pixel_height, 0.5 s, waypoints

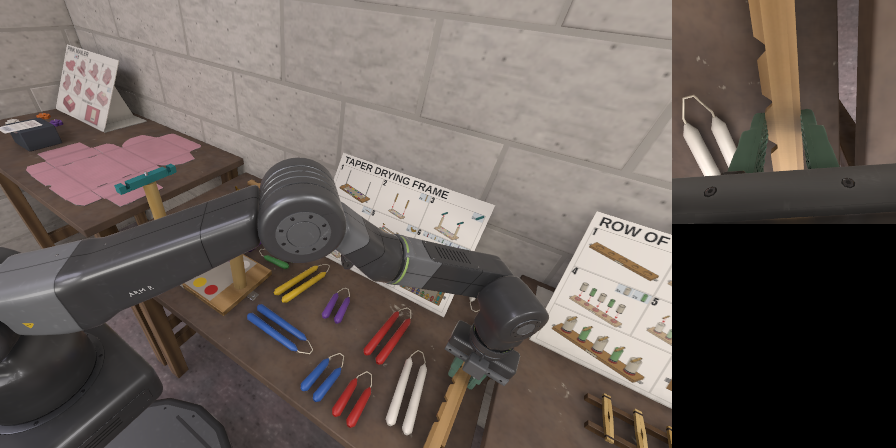R 303 607 313, -2 100 3, 81 3 -58, 28. Base. Camera 649, 5 61 79, 100 -8 0

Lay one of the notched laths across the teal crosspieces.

R430337121533545523472 B500500500
